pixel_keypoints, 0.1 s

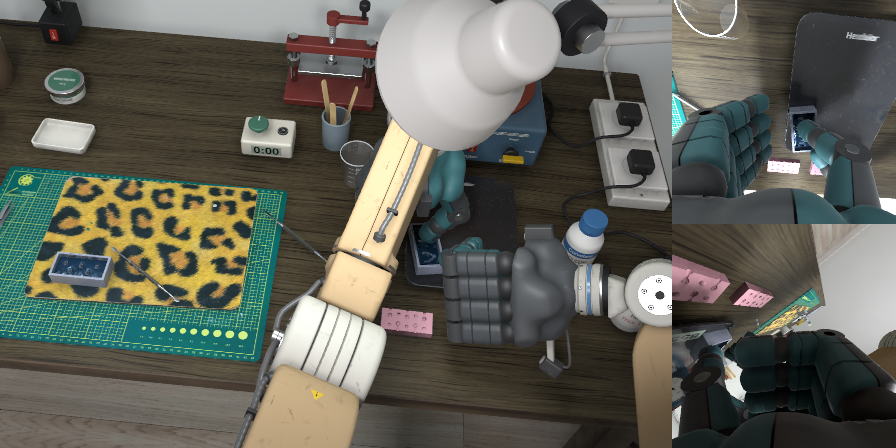R 121 77 883, -91 1 42, -40 26 -88, 50, tips 0 -105 175, 43 -29 118, 14 -29 118, -14 -29 118, -43 -29 118. L 102 7 999, -4 60 80, 100 1 4, 39, tips 0 34 180, 43 -31 184, 14 -31 184, -14 -31 184, -43 -31 184. Camera 855, 4 -60 -80

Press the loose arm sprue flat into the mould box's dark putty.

R688593501600575503584604499t500499499i500500500m500500500r500500500l500500500 L581428501591508502548509500t500501500i500500500m500500500r500500500l500500500
